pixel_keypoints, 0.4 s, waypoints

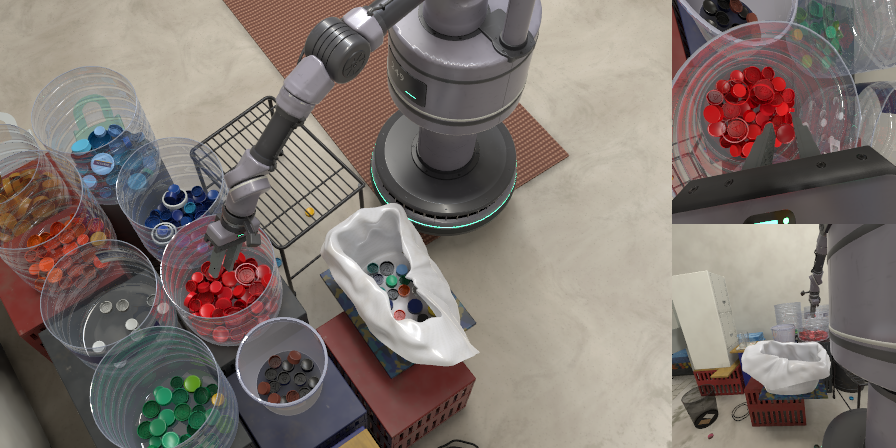R -257 98 1754, -30 70 65, -70 31 -65, 29. Camera 2199, -5 -46 -89

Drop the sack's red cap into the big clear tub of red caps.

R396509500397556503373571497
